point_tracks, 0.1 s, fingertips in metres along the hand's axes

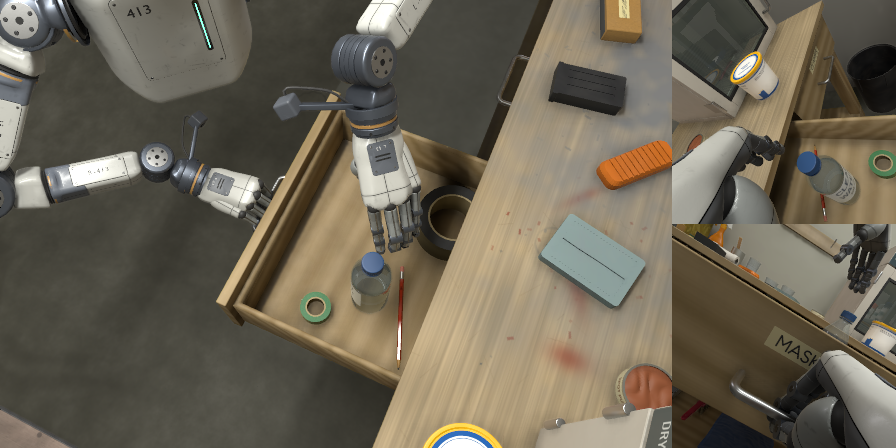R -115 -32 1063, 57 39 72, 75 11 -65, 0, tips 15 40 123, 22 46 124, 5 47 123, -12 45 120, -27 53 109. L 53 -20 808, 3 39 92, -26 -88 38, 96, tips 15 12 123, 22 -104 125, 5 -106 125, -13 -107 122, -28 -102 104. Camera 985, -3 -39 -92
0: (227.8, 176.8, 0.976)
1: (269.7, 205.2, 1.069)
2: (276.9, 206.2, 1.056)
3 thumb: (0.015, 0.040, 0.123)
4 index: (0.022, 0.046, 0.124)
5 middle: (0.005, 0.047, 0.123)
6 ring: (-0.012, 0.045, 0.120)
7 little: (-0.027, 0.053, 0.109)
10: (374.8, 168.2, 0.697)
11: (360.7, 173.8, 0.830)
12: (384.4, 245.3, 0.786)
13 thumb: (0.015, 0.012, 0.123)
14 index: (0.022, -0.104, 0.125)
15 middle: (0.005, -0.106, 0.125)
16 ring: (-0.013, -0.107, 0.122)
17 little: (-0.028, -0.102, 0.104)

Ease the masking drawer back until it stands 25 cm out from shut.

0: (241.3, 181.6, 0.966)
1: (282.7, 210.4, 1.058)
2: (290.1, 211.4, 1.045)
3 thumb: (0.019, 0.070, 0.109)
4 index: (0.019, 0.031, 0.117)
5 middle: (0.005, 0.044, 0.121)
10: (383.3, 147.6, 0.695)
11: (367.7, 156.0, 0.828)
12: (391.8, 227.0, 0.784)
13 thumb: (0.015, 0.013, 0.123)
14 index: (0.022, -0.106, 0.125)
16 ring: (-0.012, -0.107, 0.122)
17 little: (-0.028, -0.104, 0.103)
